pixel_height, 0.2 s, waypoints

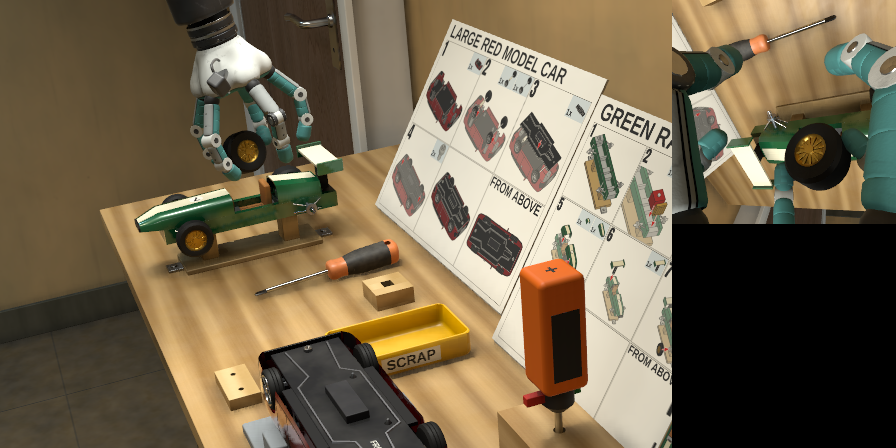R -147 444 1361, 24 97 -1, -57 15 81, 100, tips 0 -58 147, 55 -18 147, 35 47 147, -34 47 146, -55 -18 147. Base. Camera 628, -4 38 92, 99 11 0

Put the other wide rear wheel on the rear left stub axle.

R293176147516517511497t500500500i500500500m497499500r502500500l500500500 B500500500
